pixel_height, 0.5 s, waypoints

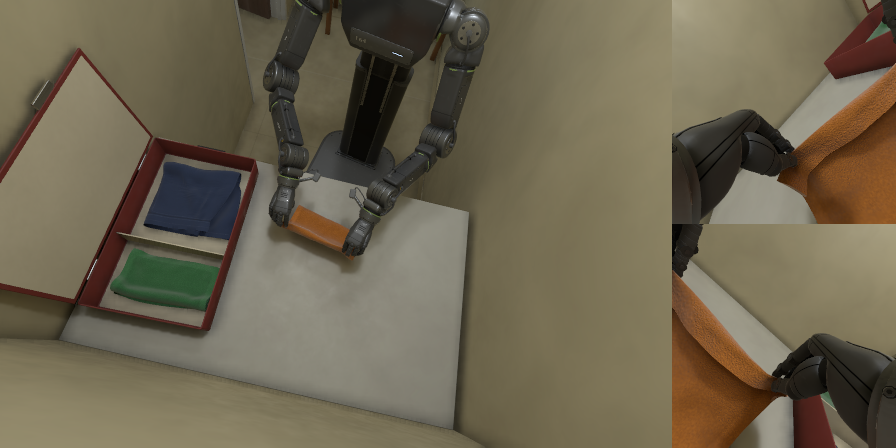R -59 968 364, -8 93 -36, -20 -37 -91, 0, tips 13 32 105, 19 45 106, 2 43 106, -11 38 102, -23 40 92. L 130 968 283, -18 93 -32, 45 36 81, 0, tips 14 -33 105, 18 -45 106, 3 -44 106, -11 -38 102, -23 -40 91. Base. Camera 1097, 9 93 35, 99 -10 0

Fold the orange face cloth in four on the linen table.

R282227115503501499500t505538477i496476487m503487493r500500500l500500500 L343254115503500498500t504464478i497524487m501511493 B500500500
